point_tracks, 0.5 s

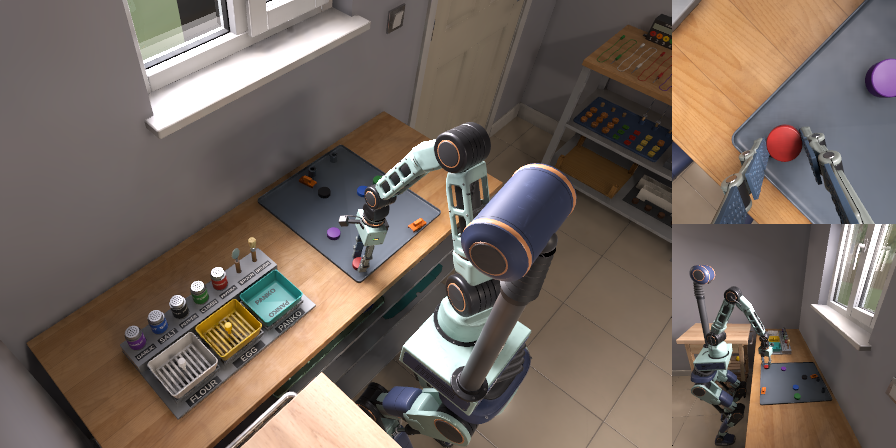R 75 110 1665, -16 67 72, -28 -74 62, 43. Base. Camera 1364, 4 -65 -76
0: (367.3, 233.1, 1.578)
1: (362.4, 266.7, 1.646)
2: (356.2, 250.9, 1.685)
base: (0.000, 0.000, 0.000)

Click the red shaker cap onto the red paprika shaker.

0: (358.3, 221.4, 1.525)
1: (353.2, 255.4, 1.595)
2: (347.9, 241.6, 1.628)
